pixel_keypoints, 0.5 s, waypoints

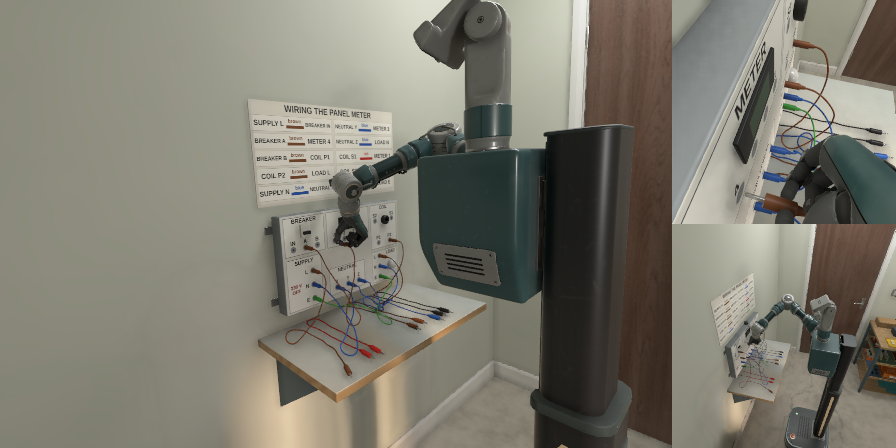R 20 74 1091, -45 84 31, 80 23 56, 1, tips 15 35 106, 19 56 107, 6 46 62, -10 43 55, -22 42 50. Base. Camera 474, -6 -99 -15

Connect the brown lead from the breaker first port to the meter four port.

R522485506503531508506532503t502509495i502490495m500500500r500500500l500500500 B500500500
